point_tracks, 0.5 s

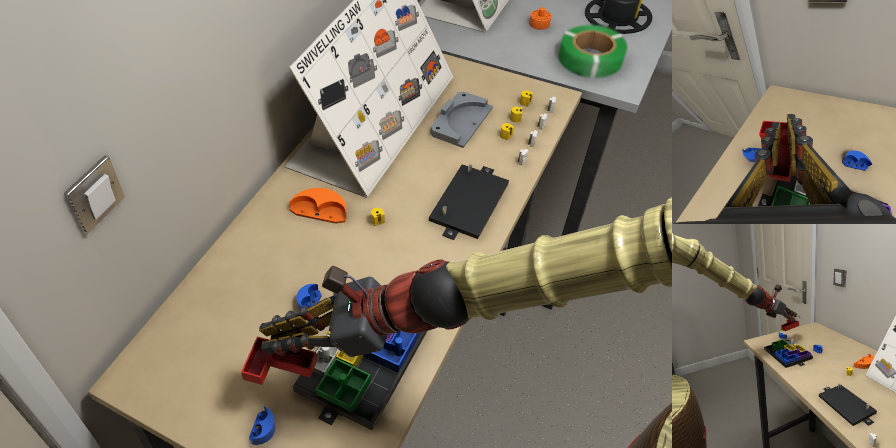R -86 167 1021, -79 29 54, 16 -75 64, 10. Base. Camera 1014, -5 -65 -75
0: (341.9, 320.5, 0.956)
1: (273.6, 347.2, 1.011)
2: (278.1, 329.2, 1.030)
base: (0.000, 0.000, 0.000)

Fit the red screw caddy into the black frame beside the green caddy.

0: (347.7, 330.0, 0.946)
1: (281.5, 345.5, 1.014)
2: (286.2, 334.0, 1.026)
